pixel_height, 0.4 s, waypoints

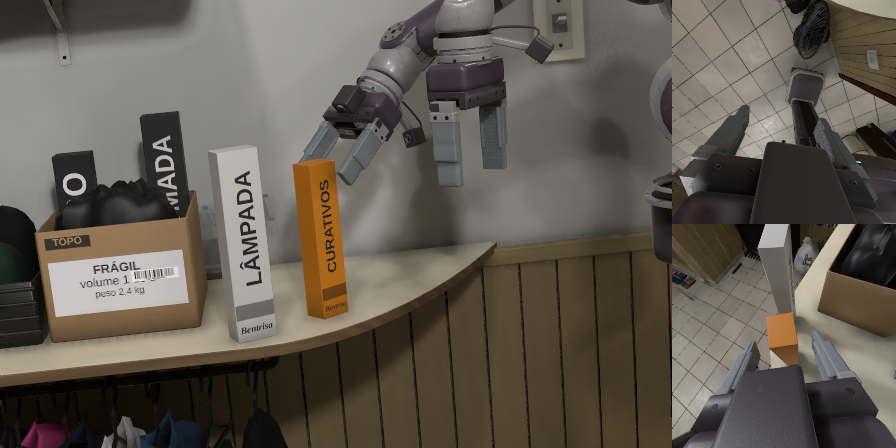R -35 252 1495, -57 65 -51, -66 0 75, 75. L 138 228 1282, 0 100 0, 59 0 81, 94. Camera 449, -2 21 98, 100 9 0

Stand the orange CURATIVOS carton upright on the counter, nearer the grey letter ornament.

R310196167500501500500 L472166221
